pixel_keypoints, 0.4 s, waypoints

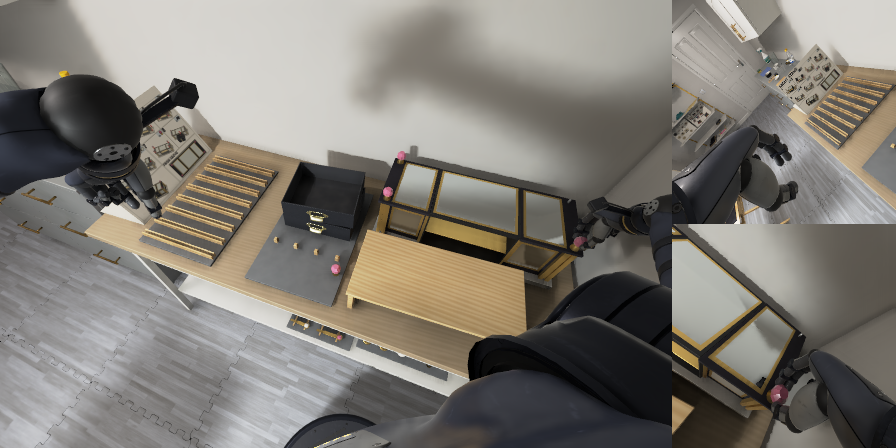R 618 43 759, -3 69 72, 32 -68 66, 20, tips 15 30 124, 24 65 125, 7 65 125, -10 41 64, -21 40 58. L -297 -31 473, 0 62 78, 82 45 -35, 29, tips 15 -25 124, 24 -68 125, 7 -69 125, -10 -40 66, -21 -39 60. Base. Head -25 52. Camera 828, 0 -62 -79

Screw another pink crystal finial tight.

R782475495741526512747522489t503526490i498484495m499487495r500500496l500501496 L262373499321480498300458502t500500500i500500500m500500500r500501499l500500500 B500500501
